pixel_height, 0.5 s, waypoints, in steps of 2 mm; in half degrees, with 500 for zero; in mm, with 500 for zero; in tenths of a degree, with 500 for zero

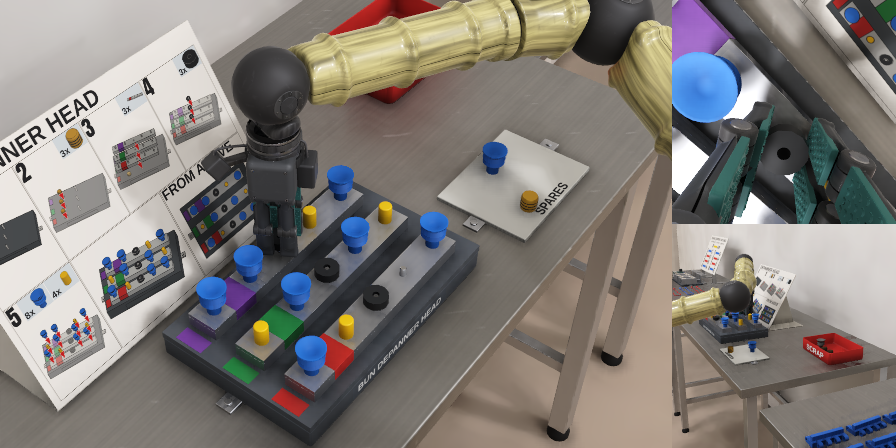R -72 930 930, 0 100 0, 12 0 99, 27. Base. Camera 1871, 0 70 71, 100 0 0

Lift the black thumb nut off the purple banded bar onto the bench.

R304183495500524500490 B500500500
